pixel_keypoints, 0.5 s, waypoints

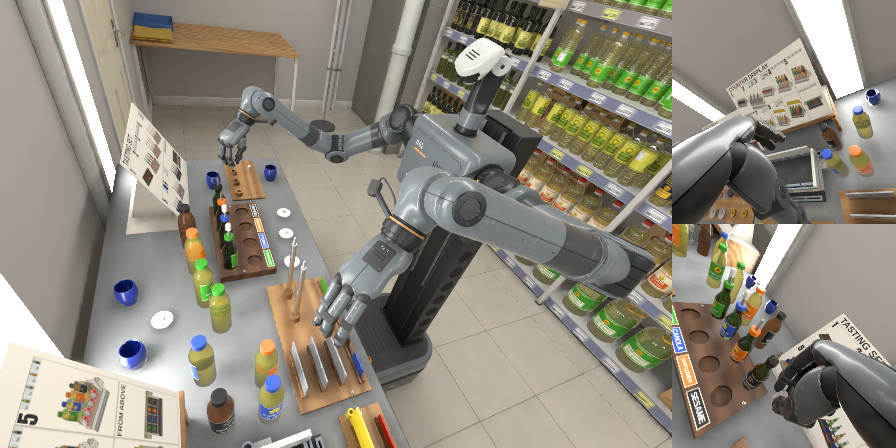R -350 -216 1118, -18 75 64, -61 43 -67, 5, tips 17 38 123, 25 59 124, 6 59 124, -14 42 56. L 21 131 534, -17 75 64, 67 -39 63, 96, tips 17 13 122, 29 -106 123, 6 -107 125, -18 -107 121. Base. Camera 815, 17 -75 -64

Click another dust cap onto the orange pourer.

R388361393391414398387416403t502518493i499492497m500491496r500500500 B500500500
